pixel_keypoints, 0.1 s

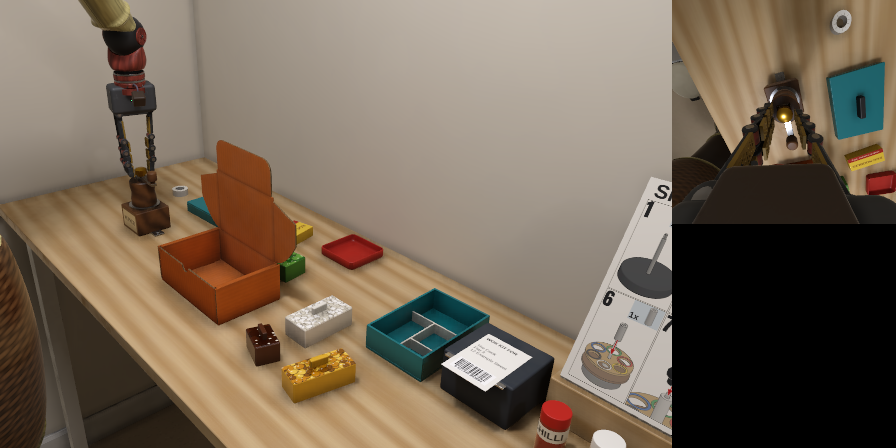R -438 -134 1364, -3 91 42, 86 -19 47, 34. Base. Camera 625, 2 -90 -43

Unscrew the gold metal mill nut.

R298331500292409508316410492
